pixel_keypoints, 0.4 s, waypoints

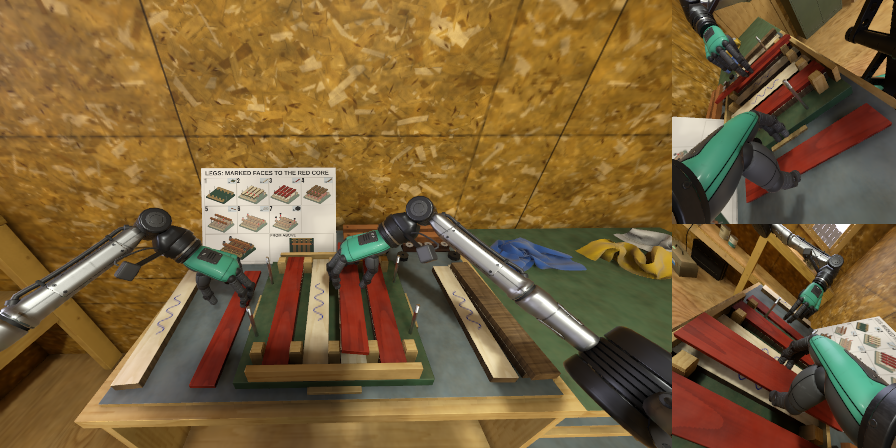R 32 133 511, -17 84 52, -99 -13 -11, 41, tips 15 17 125, 24 74 125, 6 74 125, -10 42 56, -22 42 51. L -249 175 519, 0 86 52, -100 0 -1, 55, tips 15 -12 124, 24 -82 126, 7 -82 125, -10 -40 66, -21 -39 59. Base. Head 0 26. Camera 871, 0 -85 -52

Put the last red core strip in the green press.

R524531522521594513502590516t505544484i498477494m500478492r500500500l500500500 L381566527381622524409622524t500495500i500502500m500502500r499500500l501500500 B500500500
